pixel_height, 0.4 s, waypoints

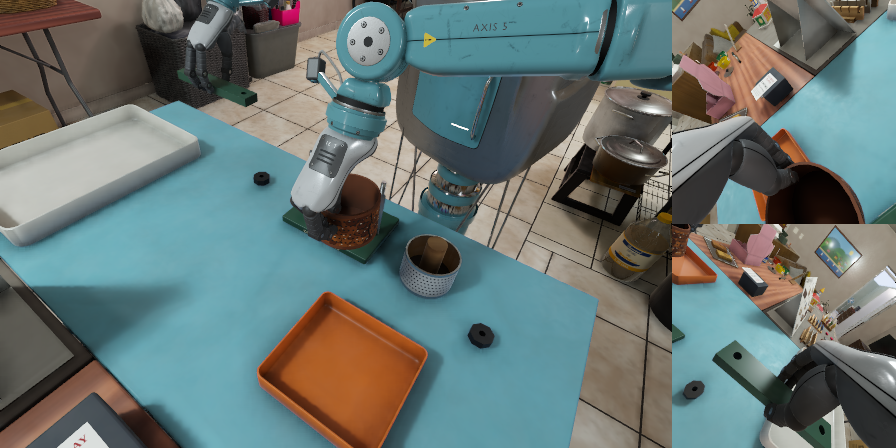R -226 310 729, 0 100 0, -55 0 -83, 29, tips 16 24 124, 21 68 125, 4 69 125. L 7 332 350, 15 96 22, 54 -26 80, 0, tips 15 -38 124, 20 -49 125, 5 -48 125. Base. Camera 517, 4 69 72, 100 -6 0

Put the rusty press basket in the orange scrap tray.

R215081208500500500485t501519495i500487496m499494498 L318344111500500500500t503479491i499513494m500505497 B500500500
